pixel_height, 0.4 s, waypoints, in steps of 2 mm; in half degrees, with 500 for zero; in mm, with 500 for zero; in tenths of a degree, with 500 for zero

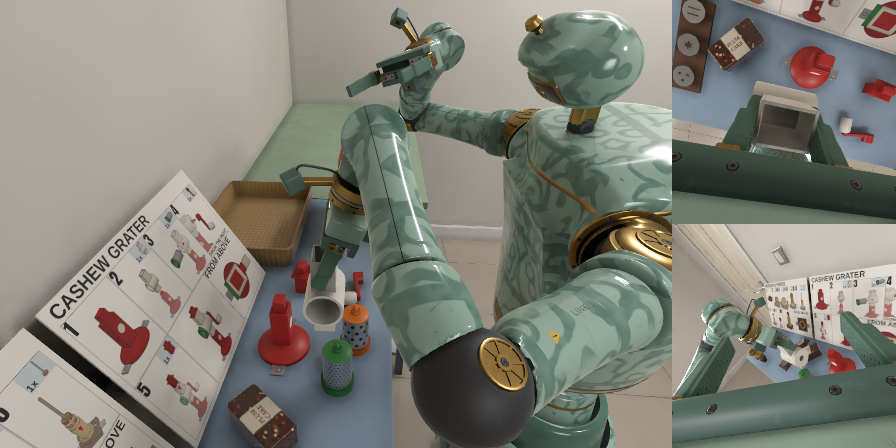R 70 172 731, -66 15 -73, -66 35 67, 110. L -25 377 477, -35 94 1, 5 1 100, 46. Base. Camera 1436, -1 53 85, 100 1 0

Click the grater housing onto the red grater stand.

R376082632500500500500 L313256530502505501490 B500500500
